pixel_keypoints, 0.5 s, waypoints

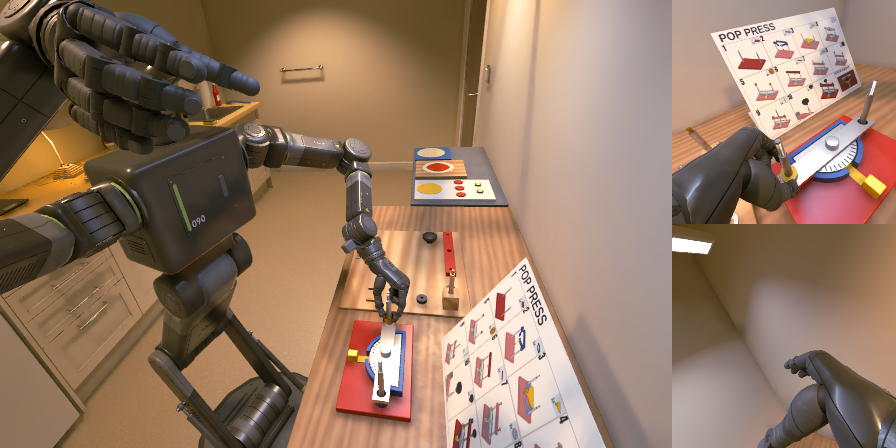R -81 -99 246, 95 32 6, -6 34 -94, 96, tips 15 -12 123, 21 106 124, 4 106 125, -13 107 122, -28 104 102. L 133 223 875, -7 99 12, -88 -12 46, 10, tips 16 -29 124, 16 -64 126, 6 -45 62, -10 -43 56, -22 -42 51. Base. Camera 716, -10 -86 -50

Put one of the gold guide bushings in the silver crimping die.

R217199500410293500347282499 L558564499548631499556634505t501484495i502516494m500500500r500501500l500500500 B500500500
